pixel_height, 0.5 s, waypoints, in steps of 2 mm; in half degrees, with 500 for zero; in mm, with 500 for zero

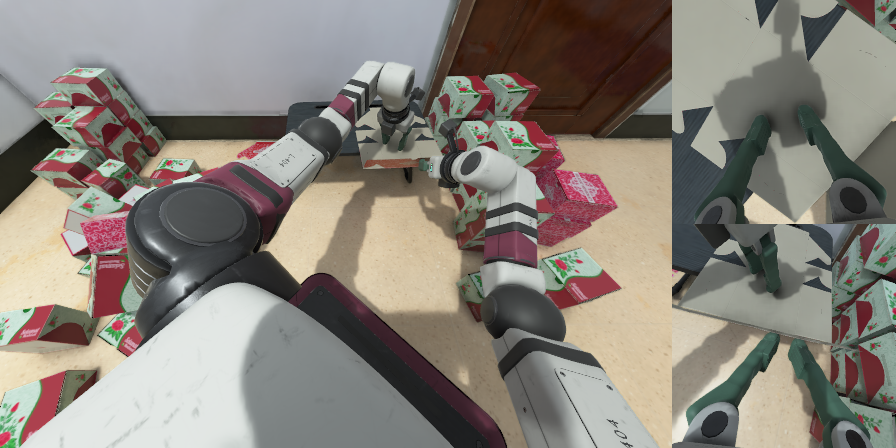R 246 409 458, -7 64 77, 100 1 8, 14. L 179 436 594, 21 93 29, 81 0 -59, 36. Camera 654, 0 83 55, 100 0 0

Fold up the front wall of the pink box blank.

R424152127506502498500 L392143104499500500500
